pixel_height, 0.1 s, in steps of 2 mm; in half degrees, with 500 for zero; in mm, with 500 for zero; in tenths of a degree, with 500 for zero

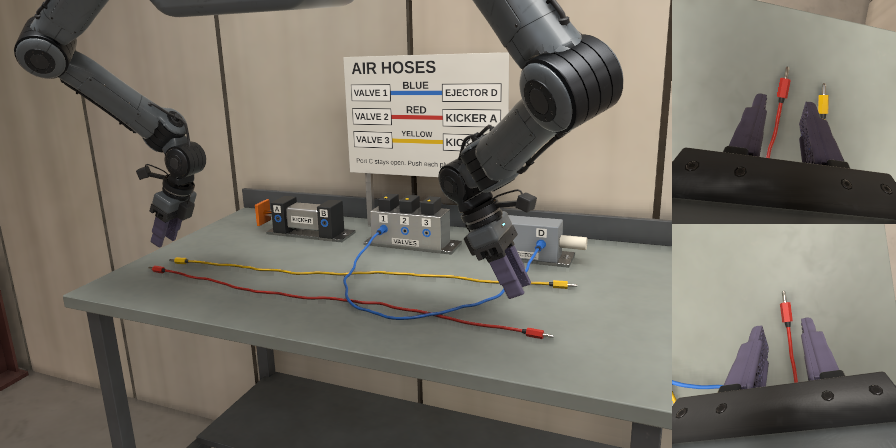R 285 477 1089, 40 89 -22, -48 0 -88, 36. L -428 478 1482, -40 89 20, 46 0 89, 36. Base. Camera 1420, -2 30 95, 100 6 0

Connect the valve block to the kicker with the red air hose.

R518286470500500500500 L163237470500500500500 B500500500
